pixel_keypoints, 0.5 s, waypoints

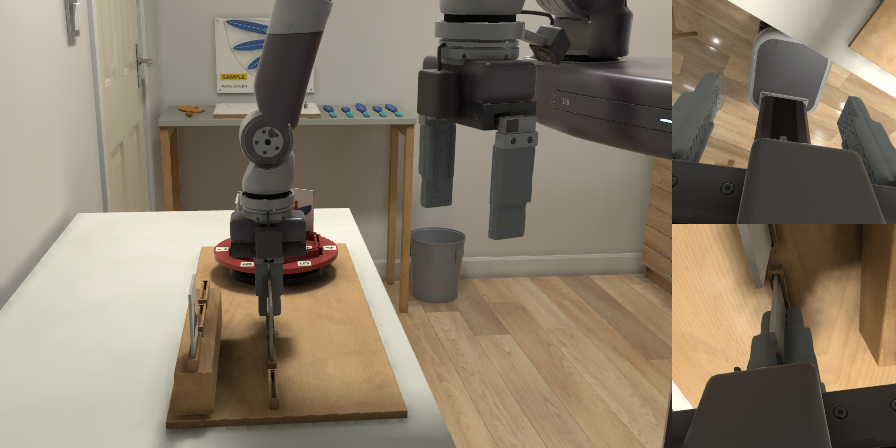R -88 106 1037, 0 96 28, -99 2 -10, 6. L 112 -14 657, -1 96 28, -41 -26 87, 94. Base. Camera 444, 1 -96 -28

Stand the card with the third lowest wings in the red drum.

R438394508447527502432525510 L639257500596451500672499500 B500500500
